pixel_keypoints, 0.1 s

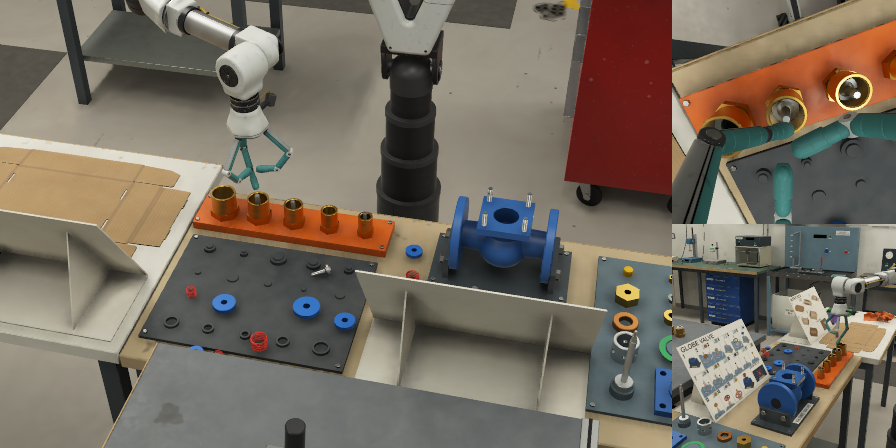R -172 -84 2178, 4 75 65, 45 57 -69, 8, tips 0 4 199, 10 7 151, -12 6 149. Base. Camera 1445, -2 -76 -65

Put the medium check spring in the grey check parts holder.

R413372500415433501422446499t500496500i503501495m499502497 B500500500
